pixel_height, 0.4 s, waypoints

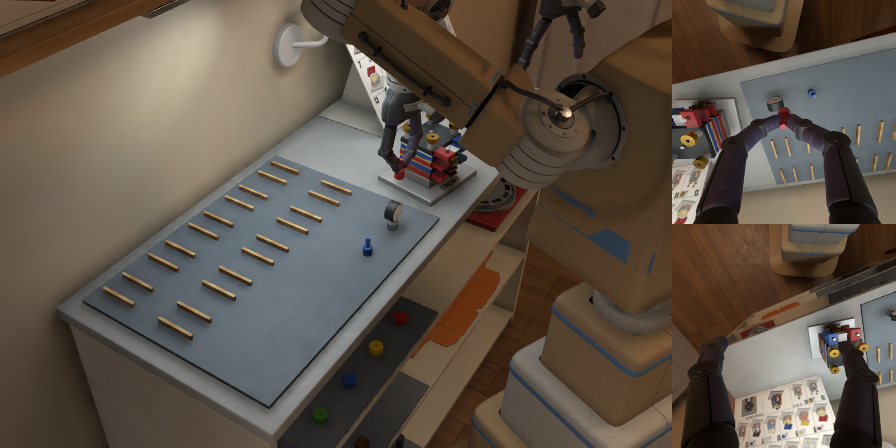R 402 605 1261, 0 100 0, -85 0 -53, 126, tips 0 -74 146, 0 74 147. L 111 693 1050, 0 100 0, -68 0 -73, 3, tips 0 10 146, 0 -10 146. Base. Camera 871, 0 62 78, 100 0 0

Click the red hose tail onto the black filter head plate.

R550060267 L400161178500500500497t500489494i500519491 B544398501
